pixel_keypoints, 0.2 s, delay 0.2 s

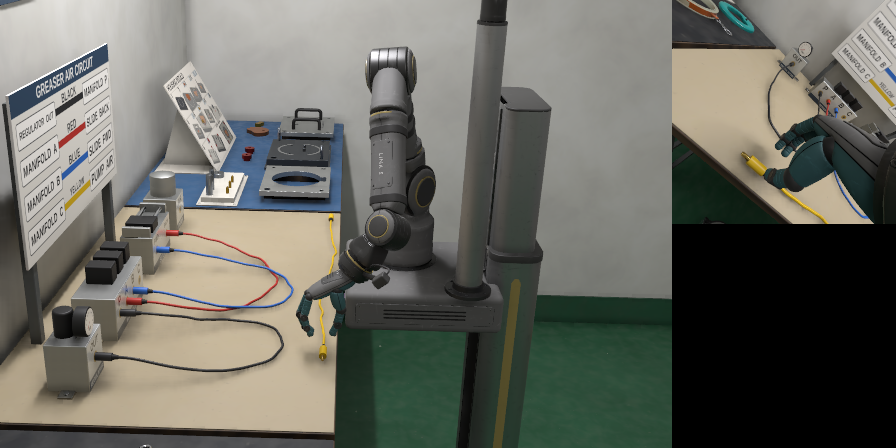R -26 188 1451, -5 95 30, -100 -5 1, 26, tips 12 20 104, 20 59 105, 5 59 105. Base. Camera 1558, 3 -93 -35

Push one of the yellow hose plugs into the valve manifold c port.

R488589509494682509475681509t501507499i500496499m500495499 B500500500
